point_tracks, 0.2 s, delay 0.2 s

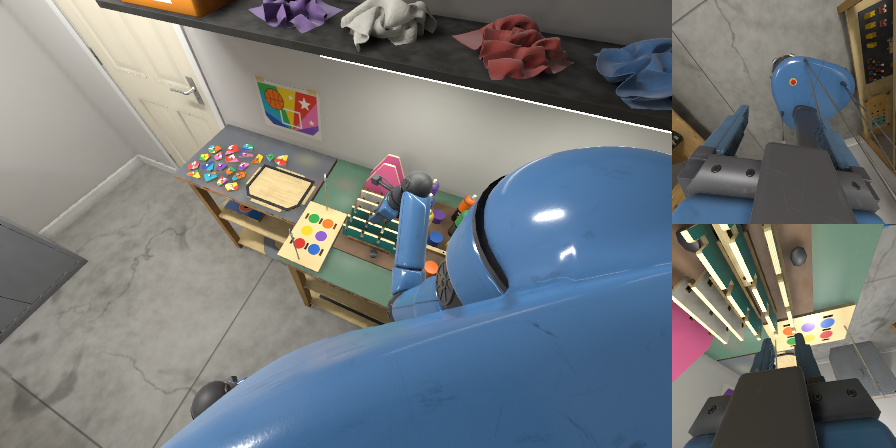R 135 -27 832, -35 33 88, -46 75 -47, 30. L -261 494 701, 0 53 85, 86 -43 27, 94. Base. Head -28 58. Camera 1741, 0 -53 -85
0: (394.1, 200.6, 0.727)
1: (377.1, 209.7, 0.844)
2: (371.5, 220.5, 0.820)
10: (229.4, 397.1, 0.599)
11: (263.2, 381.9, 0.716)
12: (225.3, 406.6, 0.685)
base: (0.000, 0.000, 0.000)
head: (-0.487, 1.012)

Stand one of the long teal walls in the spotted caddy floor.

0: (381.6, 207.0, 0.769)
1: (374.9, 219.7, 0.886)
2: (370.0, 230.5, 0.862)
head: (-0.489, 1.011)
